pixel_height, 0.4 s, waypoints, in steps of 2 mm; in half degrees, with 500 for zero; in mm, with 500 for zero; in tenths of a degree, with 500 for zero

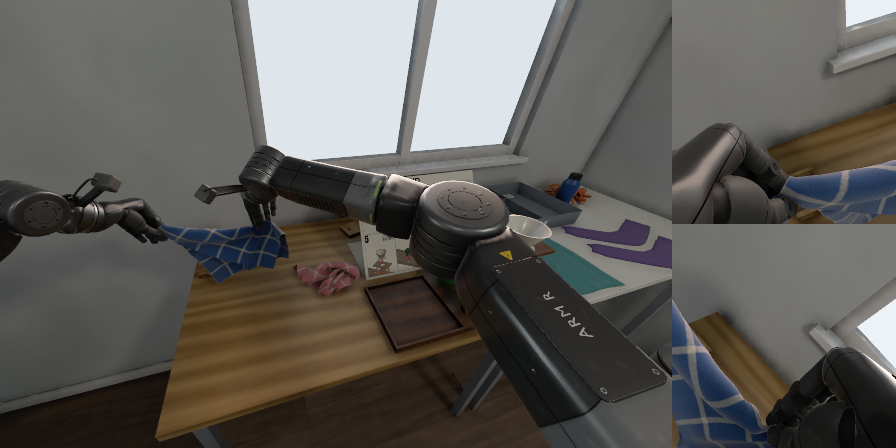R -189 340 517, -4 99 17, -49 -17 85, 0, tips 14 40 124, 21 51 126, 5 50 125, -12 47 122, -28 49 110. L -388 340 460, 37 90 24, 29 13 -95, 0, tips 13 -44 124, 22 -50 125, 3 -49 125, -12 -47 122, -28 -49 109. Base. Camera 1353, 1 55 83, 100 -1 0

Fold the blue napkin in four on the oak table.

R262244485500497500500t505529486i499482492m501492496r500500500l500500500 L166259486500500501500t506473486i498518491m502508496r500500500l500500500 B500500500
